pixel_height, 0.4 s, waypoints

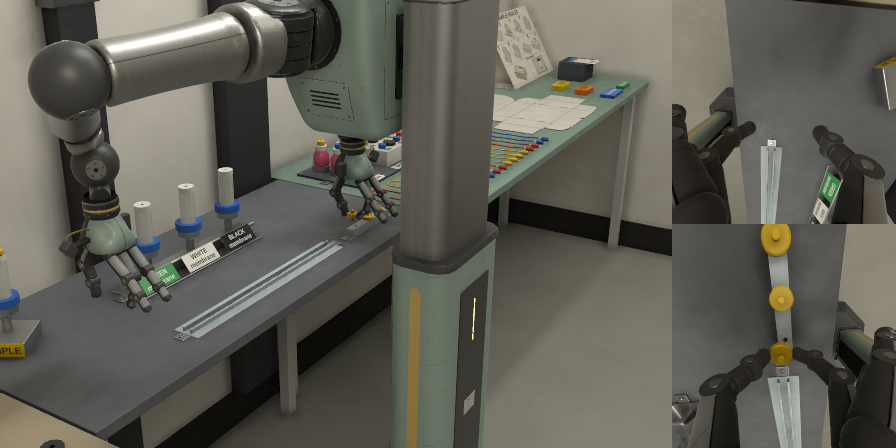R 34 747 1920, 1 100 -2, 83 -2 -55, 22, tips 0 -24 144, 23 98 133, 0 16 146, -23 96 135. L -388 668 1336, 2 100 -2, -84 3 54, 66, tips 0 43 145, 23 -102 129, 0 -41 146, -23 -103 129. Base. Camera 806, 0 38 93, 100 1 0

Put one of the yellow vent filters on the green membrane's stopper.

R327199103500500500485t500519493i500490507m500473487r500494504 L112293138t500500500i500500500m500500500r500501500 B500500500
